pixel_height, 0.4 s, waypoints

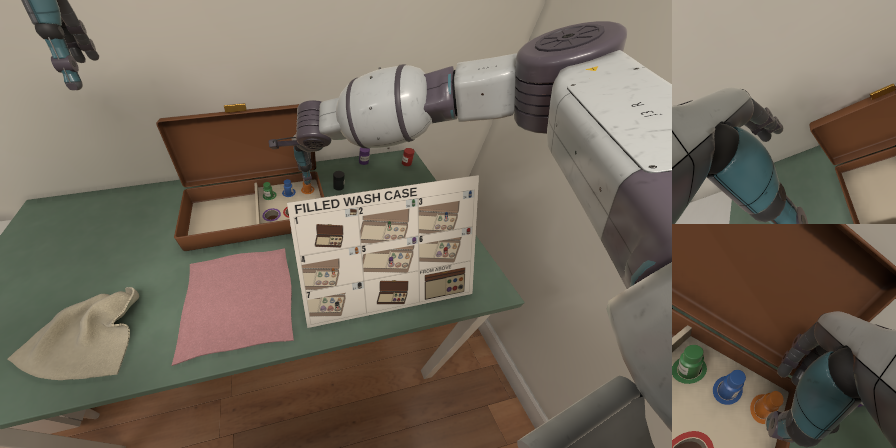R -96 546 711, -1 100 2, -21 -2 98, 48, tips 21 24 153, 30 92 155, 5 92 154. L -447 177 536, 0 100 0, 39 0 -92, 119, tips 22 14 152, 30 -130 154, 6 -130 154. Base. Head -23 48. Camera 654, 0 74 67, 100 0 0

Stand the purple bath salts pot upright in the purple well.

R321163151501521502502t500499500i500500500m500501500 L078062476 B500500500
